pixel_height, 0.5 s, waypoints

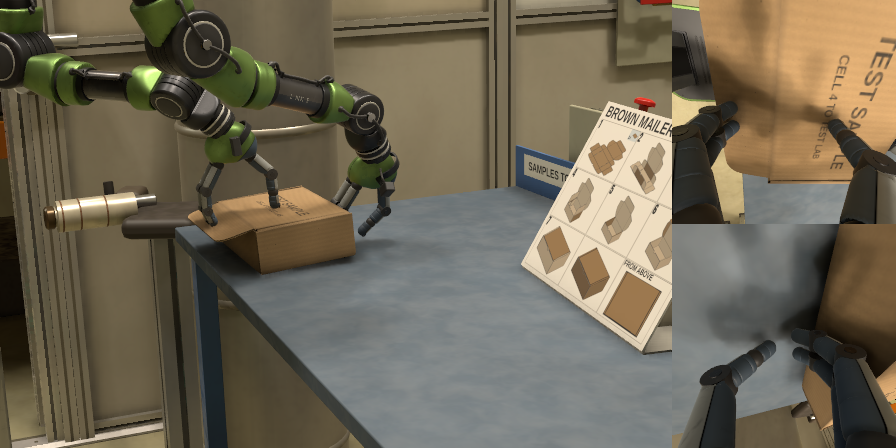R 15 505 1955, -31 94 17, -87 -21 -45, 17, tips 0 -17 145, 12 16 147, -12 16 146. L -180 447 1892, 12 99 4, 92 -12 37, 99, tips 0 59 146, 12 -58 146, -12 -58 146. Base. Camera 536, -1 25 97, 100 4 0

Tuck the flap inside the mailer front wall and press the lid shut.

R354226031500500500501t500500500i500500500m500500500 L243210083504500490499t500500500i500501500m500499501 B500500500
